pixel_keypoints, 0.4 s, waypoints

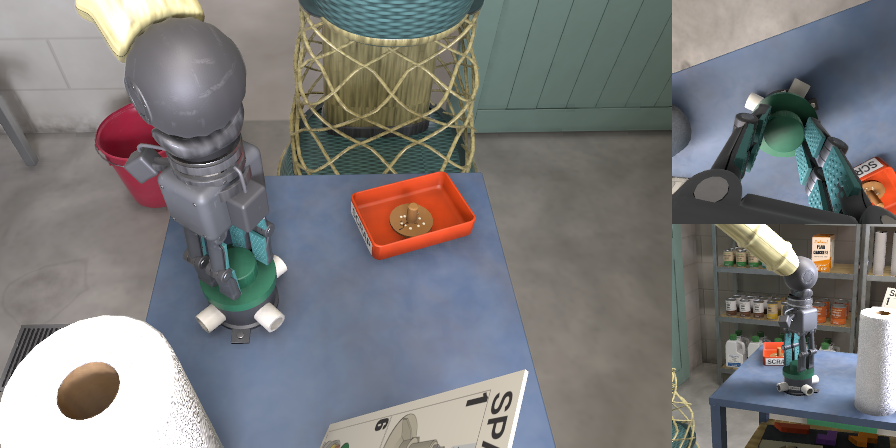R -109 39 581, 1 64 77, 55 -64 53, 42. Camera 555, 0 -64 -77

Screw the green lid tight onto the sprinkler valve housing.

R378440504391599490405513516
